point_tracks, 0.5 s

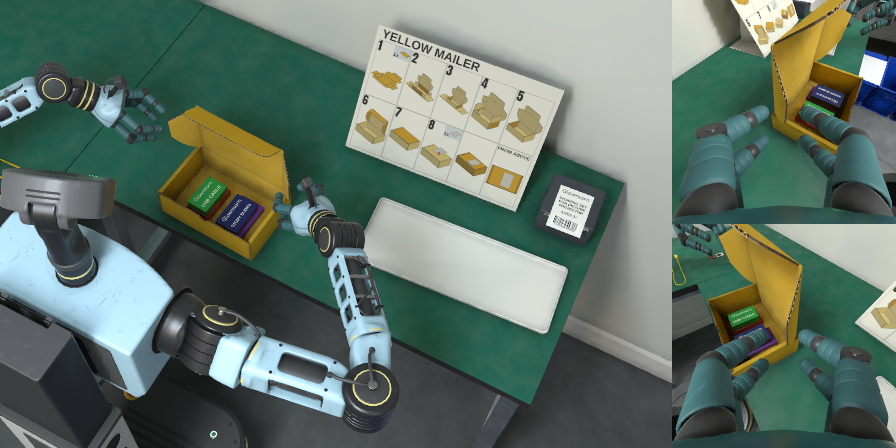R -84 -48 1786, -42 -35 84, 88 -39 28, 32, tips 19 -25 131, 19 23 130, -19 25 131, -19 -25 131. L -381 -213 1869, 81 30 50, 0 86 -51, 32, tips 18 25 131, 19 -23 131, -19 -25 131, -19 25 131. Base. Camera 1692, 4 -51 -86
0: (317.3, 219.9, 1.686)
1: (281.5, 204.2, 1.779)
2: (304.3, 194.3, 1.793)
3: (0.019, -0.025, 0.131)
4: (0.019, 0.023, 0.130)
5: (-0.019, 0.025, 0.131)
6: (-0.019, -0.025, 0.131)
10: (100.1, 100.3, 1.809)
11: (152.6, 131.4, 1.855)
12: (155.3, 111.7, 1.882)
13: (0.018, 0.025, 0.131)
14: (0.019, -0.023, 0.131)
15: (-0.019, -0.025, 0.131)
16: (-0.019, 0.025, 0.131)
base: (0.000, 0.000, 0.000)

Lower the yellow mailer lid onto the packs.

0: (361.7, 189.6, 1.740)
1: (309.3, 191.0, 1.805)
2: (323.4, 172.5, 1.828)
4: (0.019, 0.024, 0.131)
5: (-0.019, 0.026, 0.131)
10: (123.2, 63.2, 1.878)
11: (159.5, 110.0, 1.894)
12: (174.4, 93.2, 1.918)
14: (0.019, -0.025, 0.131)
15: (-0.019, -0.025, 0.130)
